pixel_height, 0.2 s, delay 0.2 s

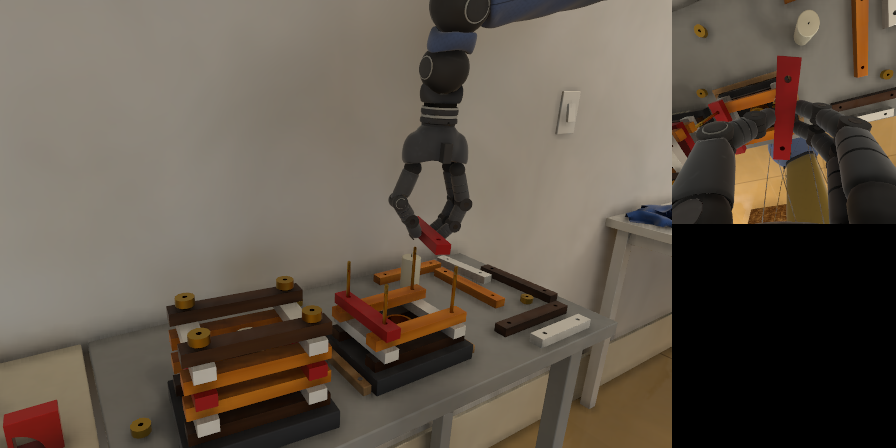R 165 254 784, -2 100 1, 98 2 21, 20, tips 0 -21 176, 15 22 178, -15 22 178. Base. Camera 456, 1 31 95, 100 -2 0

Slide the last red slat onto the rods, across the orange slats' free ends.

R448231202500462499485t500519493i500485494m500484494 B500500500
